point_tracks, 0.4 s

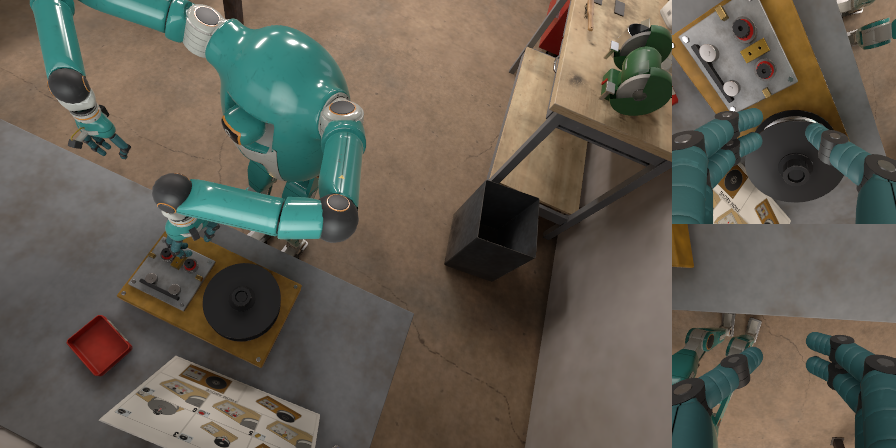R -608 -198 1001, -14 42 90, -95 -33 1, 36, tips 0 -27 146, 12 26 147, -12 26 147. L -335 46 879, -16 44 89, 80 -47 38, 36, tips 0 27 145, 12 -26 147, -12 -26 147. Base. Camera 1103, 14 -43 -89
0: (92.5, 120.9, 0.894)
1: (122.2, 153.7, 1.001)
2: (102.9, 147.1, 1.002)
3: (0.000, -0.027, 0.146)
4: (0.012, 0.026, 0.147)
5: (-0.012, 0.026, 0.147)
10: (185.5, 219.8, 0.773)
11: (206.4, 236.4, 0.890)
12: (184.4, 247.9, 0.869)
13: (0.000, 0.027, 0.145)
14: (0.012, -0.026, 0.147)
15: (-0.012, -0.026, 0.147)
base: (0.000, 0.000, 0.000)

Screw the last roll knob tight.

0: (92.5, 120.8, 0.894)
1: (122.2, 153.6, 1.001)
2: (102.9, 147.0, 1.001)
3: (0.000, -0.026, 0.145)
4: (0.012, 0.027, 0.147)
10: (188.5, 215.6, 0.753)
11: (209.7, 233.0, 0.870)
12: (187.4, 244.8, 0.849)
